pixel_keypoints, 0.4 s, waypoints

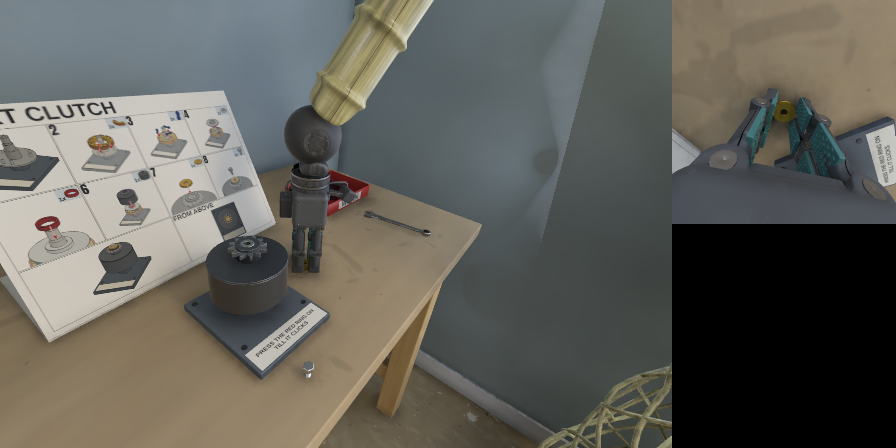R -58 64 591, -10 86 50, 13 51 -85, 26. Camera 375, 10 -86 -50

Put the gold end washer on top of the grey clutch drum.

R472455490468532488469551496
